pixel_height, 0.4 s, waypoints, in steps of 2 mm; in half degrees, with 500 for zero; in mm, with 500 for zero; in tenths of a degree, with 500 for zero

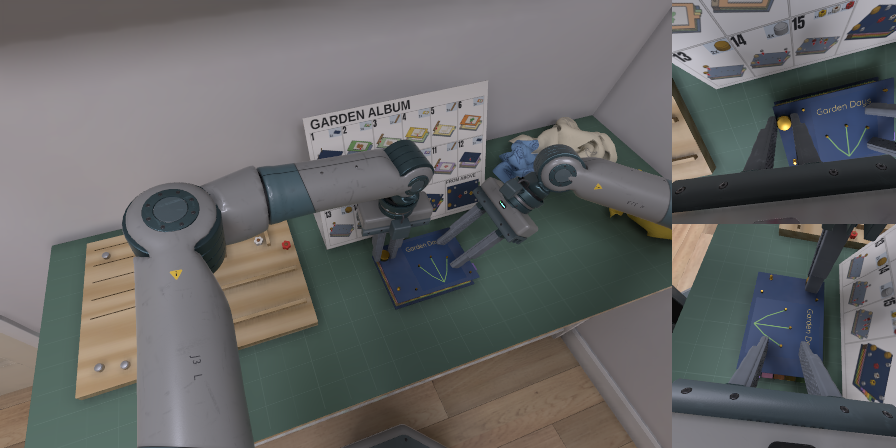R 258 668 397, -55 81 -18, -32 0 95, 50. L 113 666 392, 0 100 0, 97 0 22, 23. Base. Camera 1522, 1 82 57, 100 -1 0

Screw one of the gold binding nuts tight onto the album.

R449252425500500499501 L384252427500620500489 B500500500
